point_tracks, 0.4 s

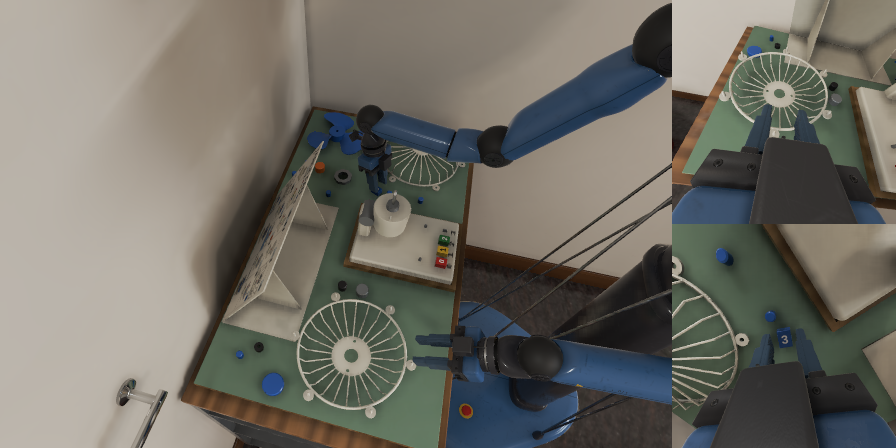R 126 -121 1227, 16 67 72, -66 62 -42, 33. L 178 264 855, -84 11 53, 24 -80 55, 34. Base. Camera 1806, 0 -57 -82
0: (373.3, 150.4, 1.140)
1: (382.5, 177.4, 1.238)
2: (371.6, 187.6, 1.216)
10: (479.9, 353.2, 0.792)
11: (422.3, 337.3, 0.870)
12: (419.0, 362.7, 0.840)
base: (0.000, 0.000, 0.000)

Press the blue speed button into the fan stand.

0: (372.8, 157.1, 1.160)
1: (378.2, 186.0, 1.253)
2: (374.1, 189.8, 1.244)
